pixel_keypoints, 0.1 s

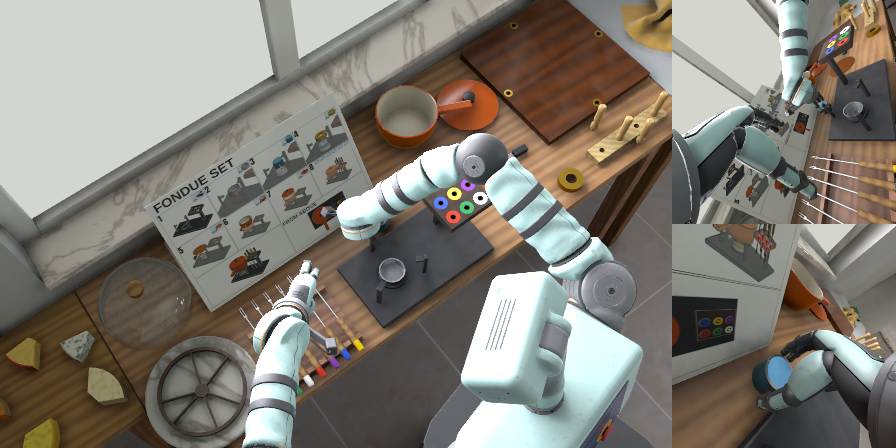R 93 -16 1703, 4 44 90, 53 -77 35, 62, tips 13 2 105, 18 77 105, 4 77 105. L -48 133 1402, 7 25 97, -13 96 -24, 81, tips 13 10 103, 18 -89 104, 3 -90 105. Base. Camera 1558, -5 -44 -90

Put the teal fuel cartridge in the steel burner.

R541449500532507500549468499t500501500i500498500m500499500 L466590500 B500500500
